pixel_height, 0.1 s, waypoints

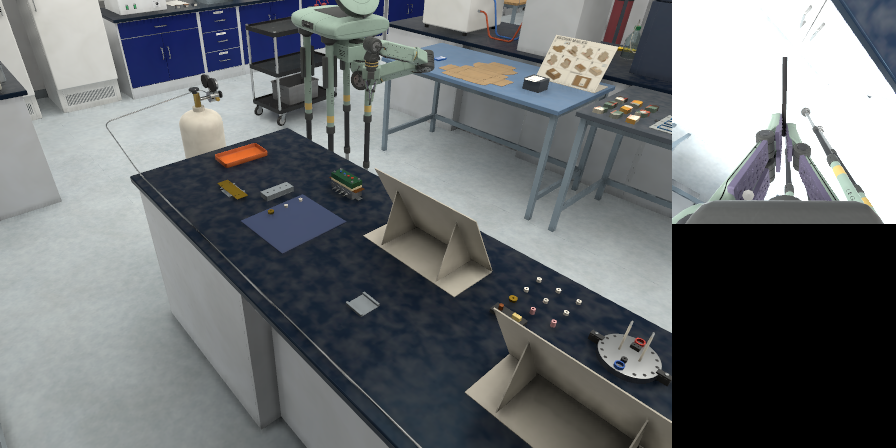R 166 818 2313, 0 100 0, -99 0 11, 4. Base. Camera 1027, 0 56 83, 100 0 0

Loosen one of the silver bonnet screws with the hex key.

R369096209500500500496 B520503486
